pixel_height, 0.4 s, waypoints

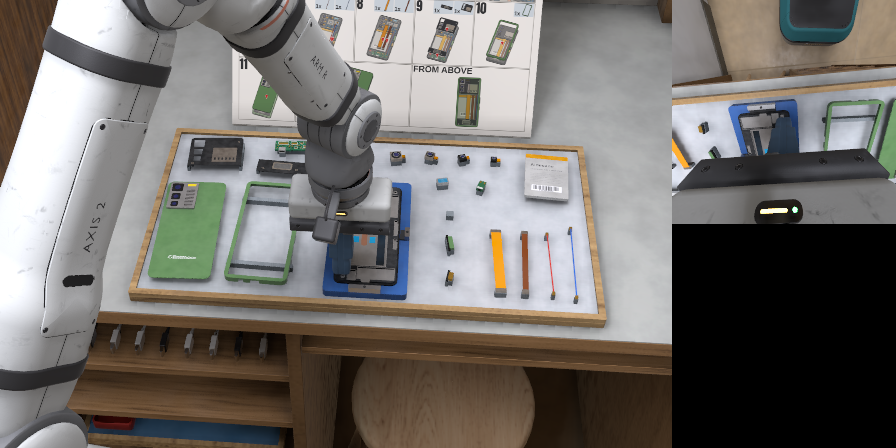R -3 870 774, 0 100 0, -100 0 8, 0. Base. Camera 912, -1 72 69, 100 1 0

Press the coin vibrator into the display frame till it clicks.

R346251054500501500519 B500500500
